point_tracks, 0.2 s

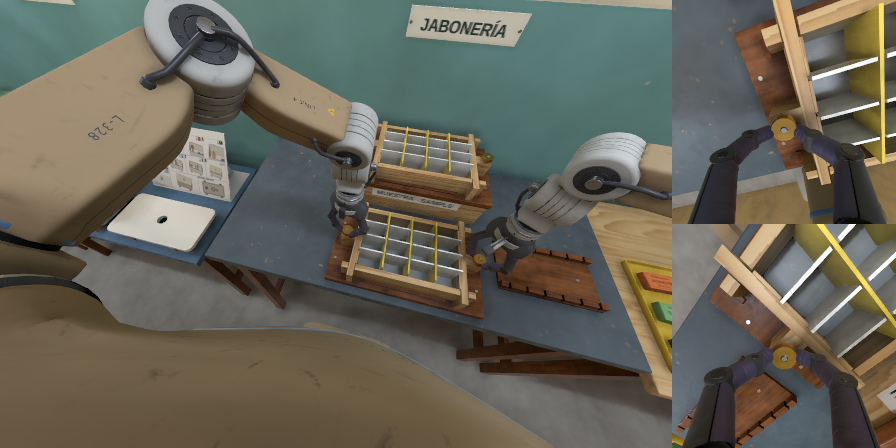R 363 88 563, 0 54 84, -45 -75 48, 21, tips 0 -19 145, 0 19 146. L 29 17 608, 0 55 84, 87 41 -26, 20, tips 0 19 145, 0 -18 146. Base. Head 15 57. Camera 604, 0 -54 -84
0: (511.0, 234.4, 0.462)
1: (485.7, 265.1, 0.553)
2: (473.2, 251.4, 0.573)
3: (0.000, -0.019, 0.145)
4: (0.000, 0.019, 0.146)
10: (348.0, 201.8, 0.508)
11: (352.4, 232.6, 0.603)
12: (339.2, 226.3, 0.614)
13: (0.000, 0.019, 0.145)
14: (0.000, -0.018, 0.146)
base: (0.000, 0.000, 0.000)
head: (0.261, 0.995)

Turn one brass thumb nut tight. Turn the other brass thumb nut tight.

0: (511.2, 234.4, 0.461)
1: (482.6, 262.9, 0.555)
2: (476.4, 253.6, 0.569)
3: (0.000, 0.007, 0.132)
4: (0.000, -0.020, 0.124)
10: (348.1, 200.9, 0.508)
11: (349.7, 230.9, 0.605)
12: (342.6, 225.8, 0.614)
13: (0.000, -0.007, 0.132)
14: (0.000, 0.018, 0.126)
